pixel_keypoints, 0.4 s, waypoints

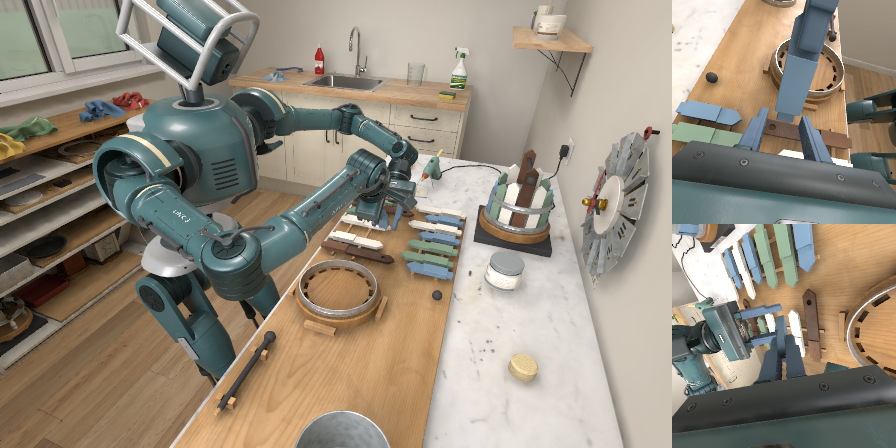R 101 -27 904, 21 37 91, -29 91 -30, 7. L 126 -2 990, -29 92 -27, -93 -21 30, 43. Base. Camera 1501, 2 -85 -53

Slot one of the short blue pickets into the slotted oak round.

R534437479529482473530492469 L568423513554486515576489539
